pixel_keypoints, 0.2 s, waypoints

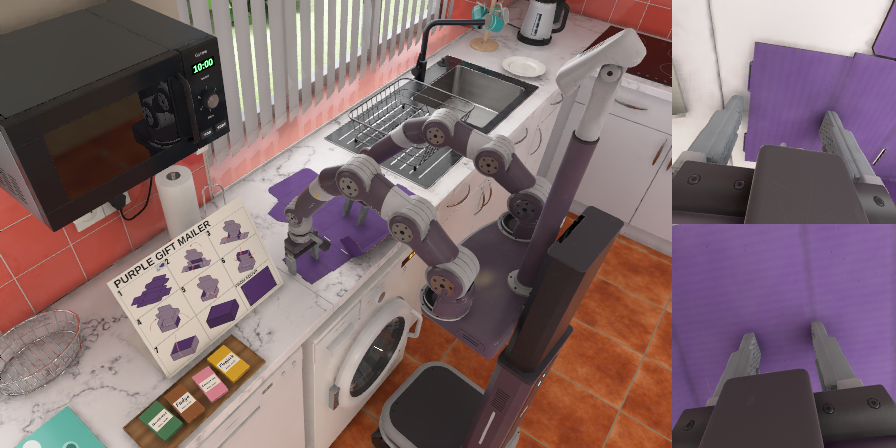R 59 -24 1784, -24 84 49, -71 -49 50, 55. L -100 118 1634, 2 70 72, 71 -51 48, 81. Base. Camera 2137, 2 -73 -69

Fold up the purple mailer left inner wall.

R525444504525500502506482505 L466514503480542502458566505 B500500500
